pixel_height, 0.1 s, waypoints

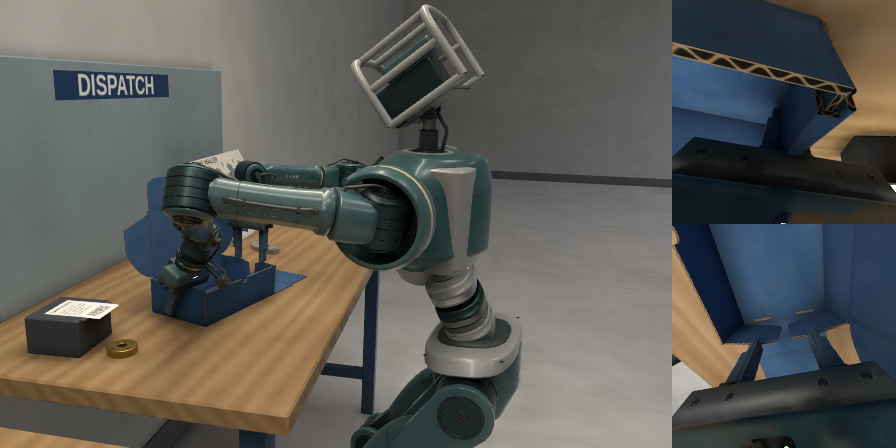R -209 426 1464, 0 100 -2, -89 1 47, 64. L -354 492 1254, -39 89 23, -50 0 -86, 10. Base. Camera 515, 0 23 97, 100 -2 0

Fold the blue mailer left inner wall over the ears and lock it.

R249255085501500501499 L171316001501501502499 B500500500
